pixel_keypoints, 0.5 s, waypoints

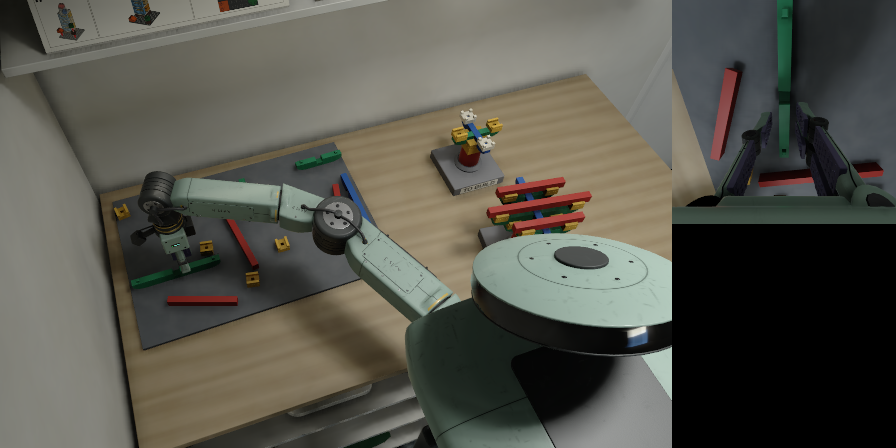R -357 83 1389, -1 58 81, -36 -76 54, 30. Base. Camera 1250, 1 -58 -81

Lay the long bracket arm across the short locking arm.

R339517518351573517347548517
